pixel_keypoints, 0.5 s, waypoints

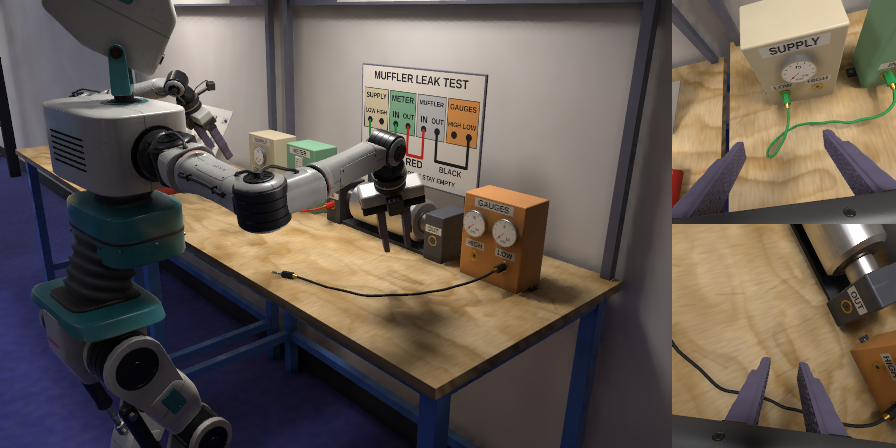R 132 41 1319, 15 71 68, 97 -22 3, 36. L -371 -235 1915, 35 66 67, 65 35 -68, 100. Base. Camera 585, 0 -94 -33

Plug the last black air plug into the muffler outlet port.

R512466528492533511510522533 L364345500
